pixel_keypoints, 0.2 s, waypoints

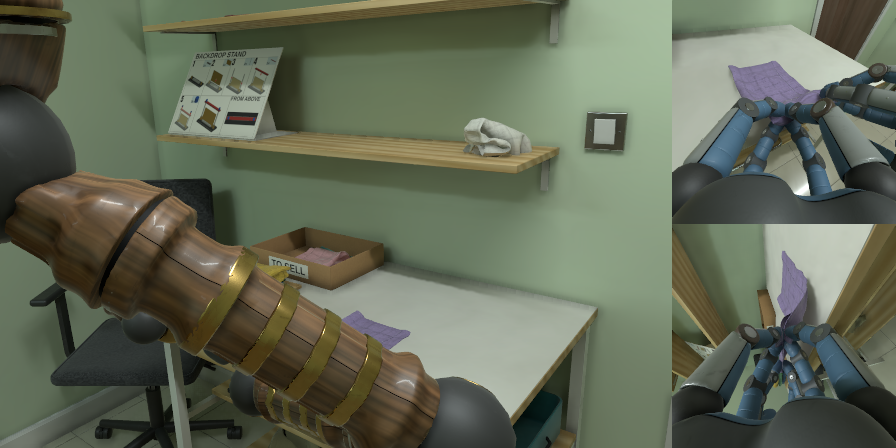R -25 243 1120, 33 0 94, -73 64 25, 3, tips 0 -11 178, 13 2 178, 0 11 178, -10 -1 178. L -100 229 1178, 91 17 39, 41 -57 -72, 3, tips 0 12 177, 11 3 176, -2 -11 176, -12 -1 176. Base. Camera 617, -4 -96 -28

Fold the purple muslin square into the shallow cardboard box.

R466678502492658502486666501t500522485i468499477m500467476r531502477 L397634501456640503453646499t500483489i477497485m502524484r523501485 B500500500
